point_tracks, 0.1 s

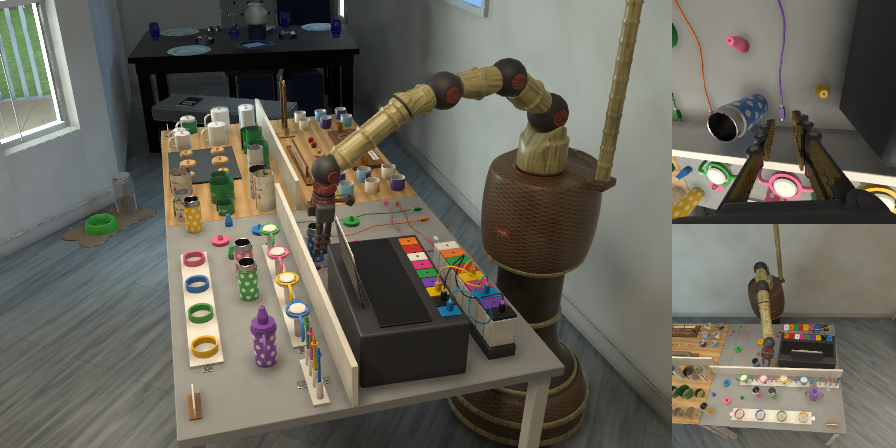R -49 64 2027, -7 77 63, 24 63 -74, 28. Base. Camera 1102, -1 -88 -47
0: (321.5, 213.1, 1.951)
1: (317.4, 238.7, 2.045)
2: (320.8, 248.8, 2.009)
base: (0.000, 0.000, 0.000)

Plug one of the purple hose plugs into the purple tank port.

0: (321.0, 223.9, 1.980)
1: (316.8, 248.7, 2.073)
2: (320.2, 258.8, 2.038)
